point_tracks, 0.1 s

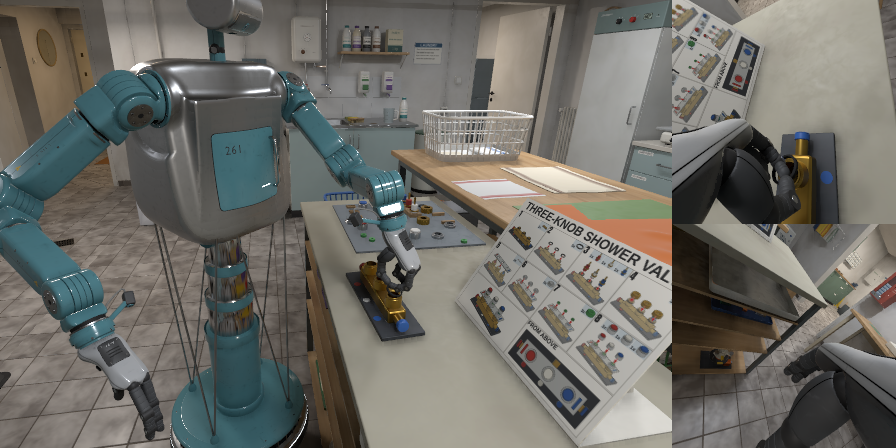R -338 314 678, -1 93 36, 81 22 -55, 96, tips 15 -12 123, 21 106 124, 4 106 125. L 119 140 896, -29 81 52, -77 -51 37, 0, tips 18 -38 106, 20 -51 108, 7 -44 65. Base. Camera 1337, 1 -93 -36
0: (122.5, 350.7, 0.635)
1: (117.9, 393.3, 0.710)
2: (154.5, 425.9, 0.646)
3: (0.015, -0.012, 0.123)
4: (0.021, 0.106, 0.124)
5: (0.004, 0.106, 0.125)
10: (408.6, 243.9, 0.834)
11: (384.6, 283.2, 0.900)
12: (391.9, 288.3, 0.892)
13: (0.018, -0.038, 0.106)
14: (0.020, -0.051, 0.108)
15: (0.007, -0.044, 0.065)
base: (0.000, 0.000, 0.000)

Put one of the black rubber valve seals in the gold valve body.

0: (122.5, 350.7, 0.635)
1: (118.0, 393.3, 0.710)
2: (154.5, 425.9, 0.646)
10: (410.6, 243.8, 0.835)
11: (386.4, 283.1, 0.900)
12: (393.7, 288.2, 0.893)
13: (0.018, -0.041, 0.105)
14: (0.020, -0.048, 0.106)
15: (0.007, -0.045, 0.065)
